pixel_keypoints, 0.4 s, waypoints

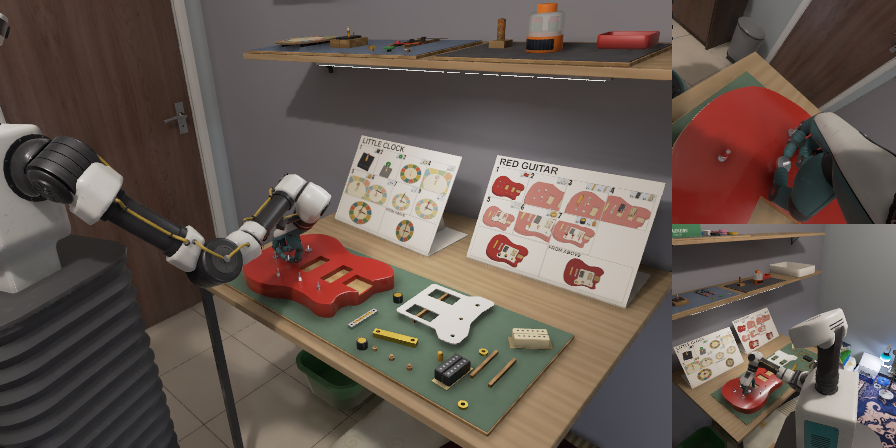R -129 103 1420, 8 91 41, -76 -21 61, 6, tips 18 32 106, 18 62 108, 7 44 67, -10 41 59, -21 40 54. Base. Camera 1504, -8 -91 -41

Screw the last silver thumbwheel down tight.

R449496500453557500453553500t499506497i502493496m500501496r500501498l500501498 B500500500
